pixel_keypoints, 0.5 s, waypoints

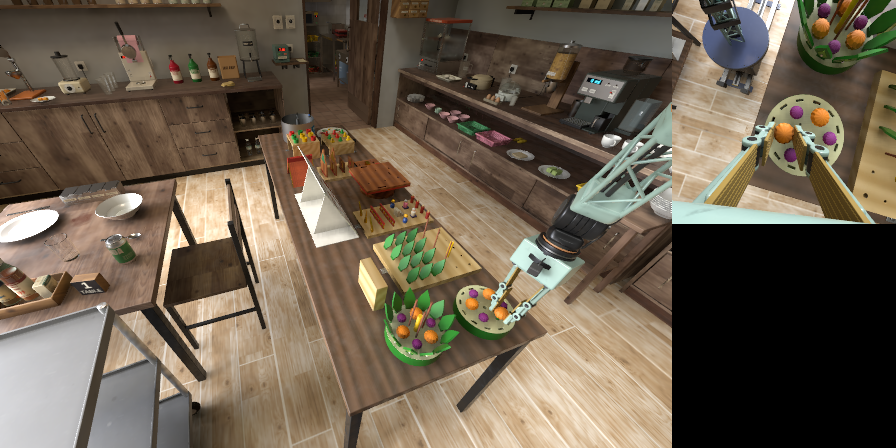R 504 258 821, -18 81 56, -48 -57 67, 36. Base. Camera 788, 0 -77 -64

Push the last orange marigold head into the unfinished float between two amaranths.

R686591514670641518657622510 B500500500
